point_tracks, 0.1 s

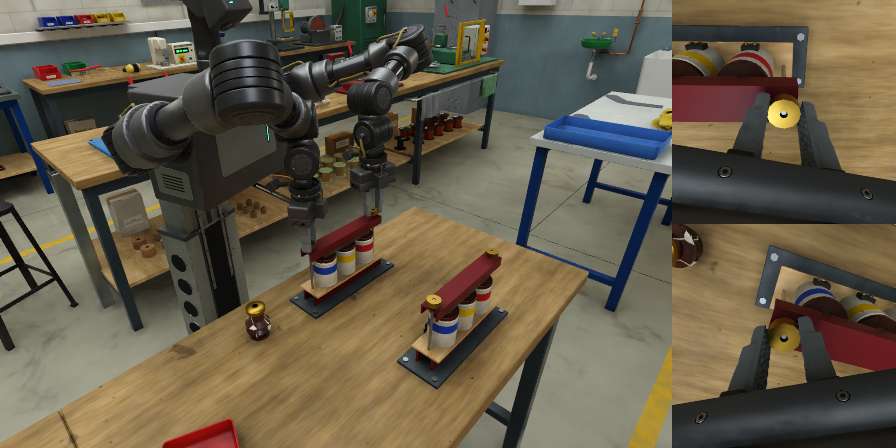R -62 44 969, 3 87 50, 26 -49 83, 27. L 97 -39 1103, 4 87 49, 85 -29 45, 27. Base. Camera 695, -3 -87 -49
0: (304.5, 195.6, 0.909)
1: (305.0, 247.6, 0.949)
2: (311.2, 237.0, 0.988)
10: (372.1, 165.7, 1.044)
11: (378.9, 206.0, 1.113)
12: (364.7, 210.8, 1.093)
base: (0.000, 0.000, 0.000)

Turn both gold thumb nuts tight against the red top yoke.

0: (304.5, 195.6, 0.909)
1: (304.1, 245.6, 0.957)
2: (312.2, 239.0, 0.980)
10: (372.2, 165.7, 1.044)
11: (377.7, 207.5, 1.106)
12: (366.0, 209.4, 1.099)
